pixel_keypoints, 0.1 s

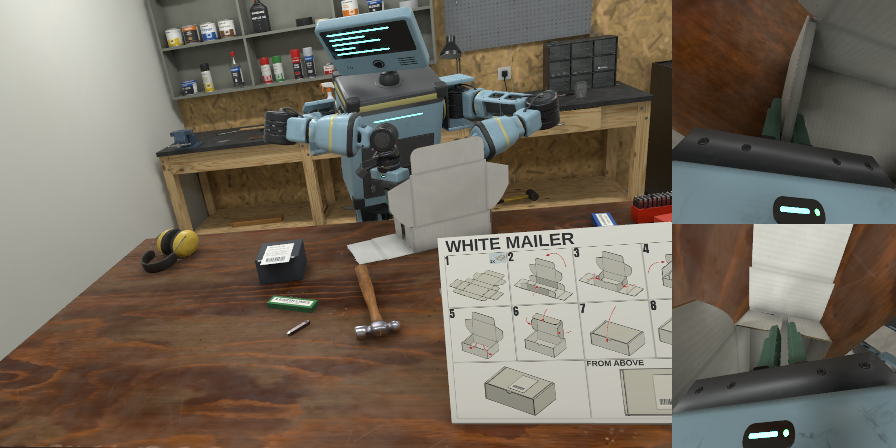R 166 -40 1449, 17 93 33, -58 -17 80, 11. L 419 -18 1522, 24 96 -16, -96 21 -18, 9. Base. Camera 633, -15 -92 -37

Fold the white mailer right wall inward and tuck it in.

R539419496548480502543479494 L629436501638494500644491499 B500500500
